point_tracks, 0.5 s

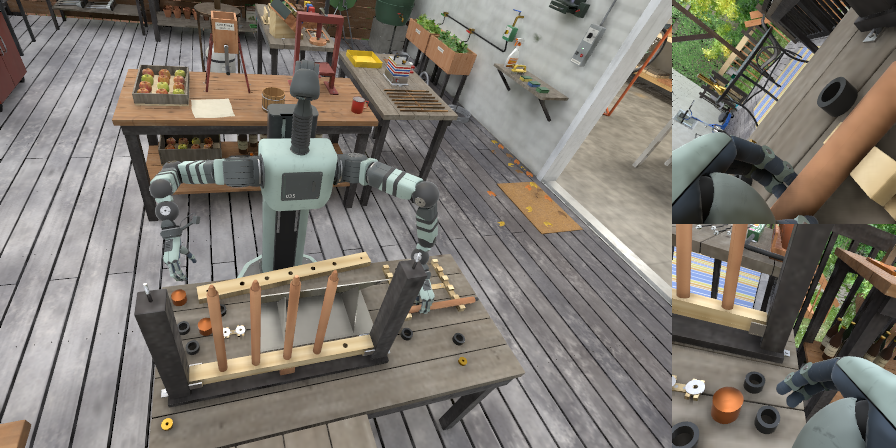R -489 149 1197, 35 73 58, -16 66 -73, 65, tips 13 0 104, 20 78 105, 5 78 105, -8 34 55. L 328 328 1410, -8 86 50, -29 -50 82, 20, tips 13 -22 104, 20 -55 105, 5 -55 105, -8 -34 50. Base. Camera 1814, 15 -72 -68
0: (164.7, 242.7, 1.127)
1: (193.1, 258.7, 1.228)
2: (181.2, 278.1, 1.165)
3: (0.013, 0.000, 0.104)
4: (0.020, 0.078, 0.105)
5: (0.005, 0.078, 0.105)
6: (-0.008, 0.034, 0.055)
10: (425.4, 283.0, 1.350)
11: (416.7, 303.6, 1.426)
12: (421.6, 310.6, 1.394)
13: (0.013, -0.022, 0.104)
14: (0.020, -0.055, 0.105)
15: (0.005, -0.055, 0.105)
16: (-0.008, -0.034, 0.050)
base: (0.000, 0.000, 0.000)

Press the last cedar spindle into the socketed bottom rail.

0: (164.6, 242.7, 1.127)
1: (193.1, 258.7, 1.228)
2: (181.1, 278.1, 1.165)
3: (0.013, 0.001, 0.104)
4: (0.020, 0.079, 0.105)
10: (431.6, 271.3, 1.314)
11: (422.4, 294.8, 1.381)
12: (425.7, 299.1, 1.360)
13: (0.016, -0.048, 0.094)
14: (0.018, -0.043, 0.101)
15: (0.005, -0.042, 0.099)
16: (-0.008, -0.035, 0.047)
